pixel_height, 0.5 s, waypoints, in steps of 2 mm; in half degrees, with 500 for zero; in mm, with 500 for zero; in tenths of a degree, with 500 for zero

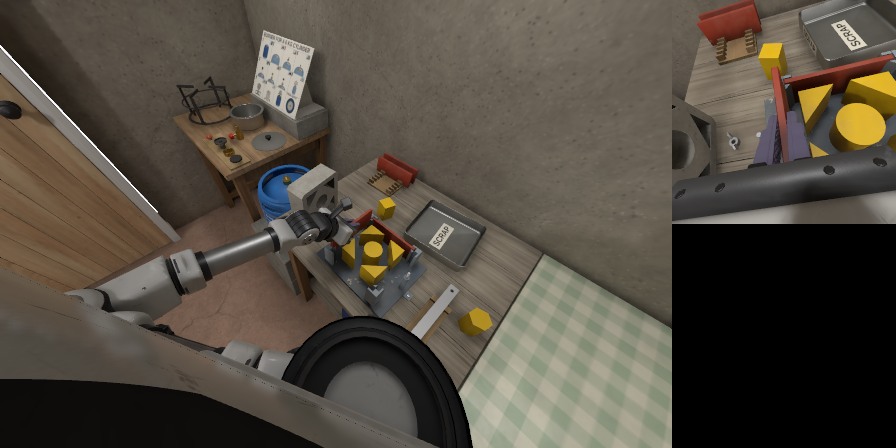R 53 540 424, 59 61 53, 67 0 -74, 9. Base. Camera 1433, 0 79 62, 100 0 0

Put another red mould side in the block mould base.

R352230428500500500491 B500500500
